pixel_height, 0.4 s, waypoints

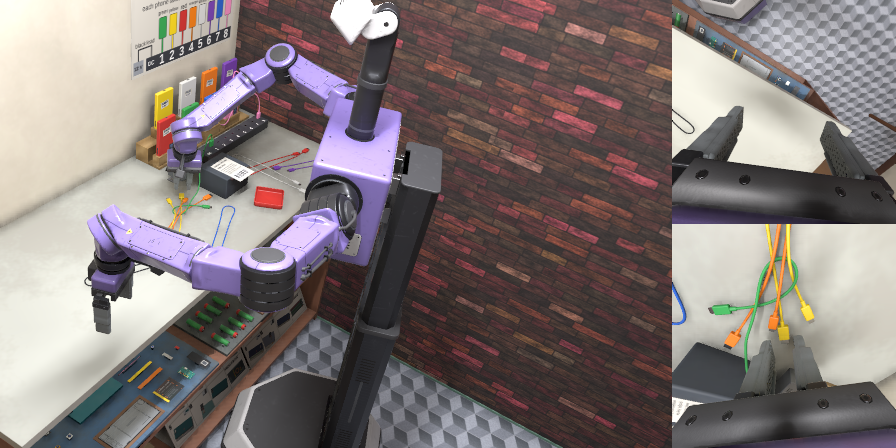R -253 1158 1641, -5 98 21, -97 0 -23, 25. L -271 1016 965, 0 100 0, -16 0 -99, 94. Base. Camera 1215, 11 59 80, 98 -18 0

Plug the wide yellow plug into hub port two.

R181185034484509497500 L113308199 B500500500
